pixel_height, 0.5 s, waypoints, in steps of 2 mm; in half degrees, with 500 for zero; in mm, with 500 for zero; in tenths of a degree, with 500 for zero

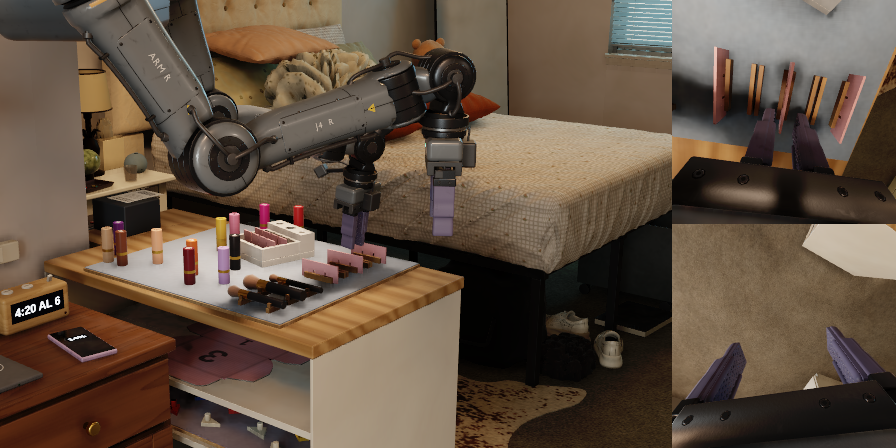R 155 382 1425, 0 100 0, 5 0 100, 94. L 38 584 1995, -9 99 7, 61 0 79, 23. Base. Camera 1460, 0 27 96, 100 0 0

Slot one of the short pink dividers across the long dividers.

R440217539 L358252425500500500477 B500500500
